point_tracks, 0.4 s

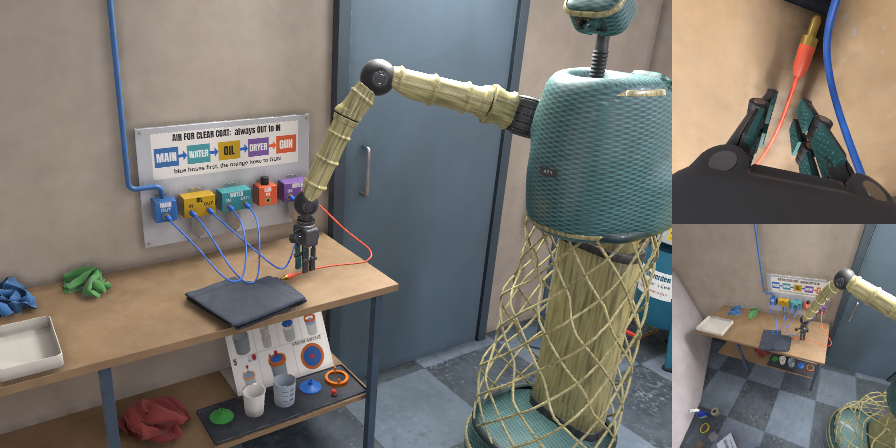R -109 145 2200, -3 93 36, -64 -30 71, 28. Base. Camera 1774, 3 -93 -36
0: (304.7, 232.5, 2.156)
1: (308.4, 266.2, 2.182)
2: (300.1, 261.5, 2.217)
base: (0.000, 0.000, 0.000)

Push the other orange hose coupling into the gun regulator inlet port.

0: (300.1, 237.6, 2.151)
1: (303.9, 271.3, 2.177)
2: (295.6, 266.5, 2.211)
